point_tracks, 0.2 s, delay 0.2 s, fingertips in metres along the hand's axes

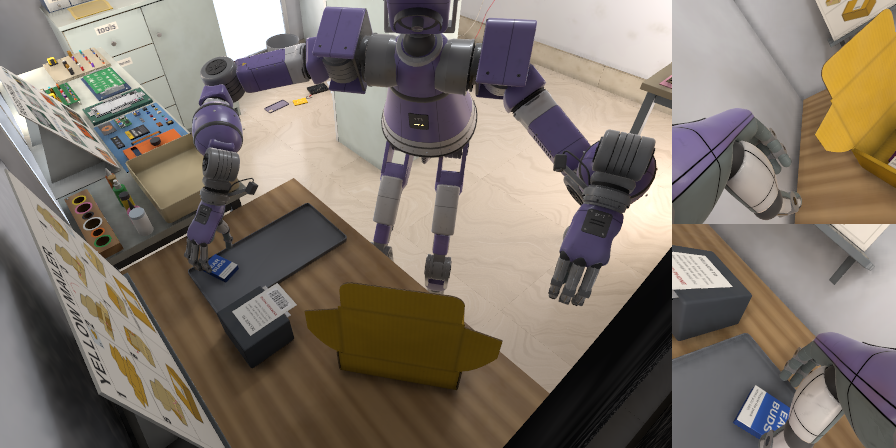R -283 76 1109, 7 70 71, -51 63 -58, 64, tips 15 7 124, 21 86 126, 4 86 125, -12 87 122. L 365 99 755, -3 81 58, 52 -49 71, 30, tips 15 -24 124, 21 -70 125, 4 -69 125, -13 -70 121. Base. Camera 883, -8 -70 -71
0: (202.7, 219.1, 1.024)
1: (227.9, 243.2, 1.133)
2: (204.6, 267.0, 1.084)
3 thumb: (0.015, 0.007, 0.124)
4 index: (0.021, 0.086, 0.126)
5 middle: (0.004, 0.086, 0.125)
6 ring: (-0.012, 0.087, 0.122)
10: (585.1, 223.9, 0.685)
11: (562.2, 275.1, 0.773)
12: (556.9, 292.8, 0.738)
13 thumb: (0.015, -0.024, 0.124)
14 index: (0.021, -0.070, 0.125)
15 middle: (0.004, -0.069, 0.125)
16 ring: (-0.013, -0.070, 0.121)
base: (0.000, 0.000, 0.000)

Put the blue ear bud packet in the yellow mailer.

0: (204.4, 224.3, 1.036)
1: (229.3, 247.7, 1.145)
2: (206.1, 271.3, 1.097)
3 thumb: (0.015, 0.007, 0.125)
4 index: (0.021, 0.087, 0.126)
5 middle: (0.004, 0.087, 0.125)
10: (585.1, 224.0, 0.685)
11: (562.2, 275.1, 0.773)
12: (556.8, 292.9, 0.738)
13 thumb: (0.015, -0.025, 0.124)
